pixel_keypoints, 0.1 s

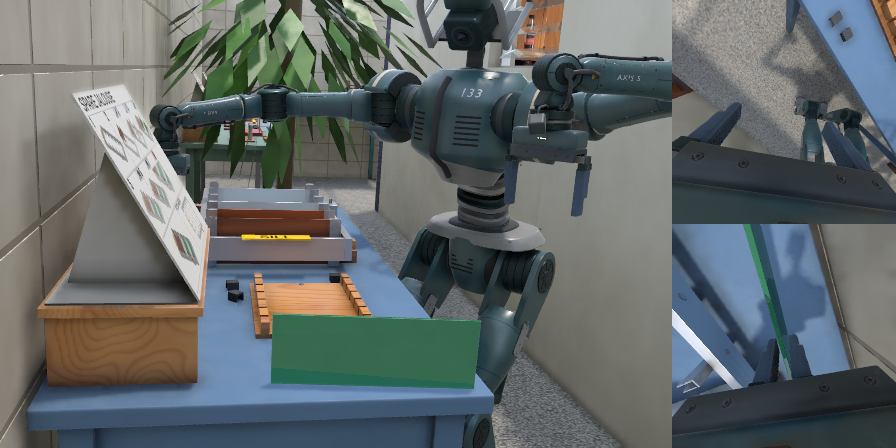R -422 -54 1644, -6 97 23, -100 -6 3, 15. L 341 -36 1095, -4 97 22, -71 -18 68, 110. Base. Camera 417, 5 -97 -22

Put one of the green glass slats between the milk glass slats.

R330394500334466500326465500 L712358500 B500500500
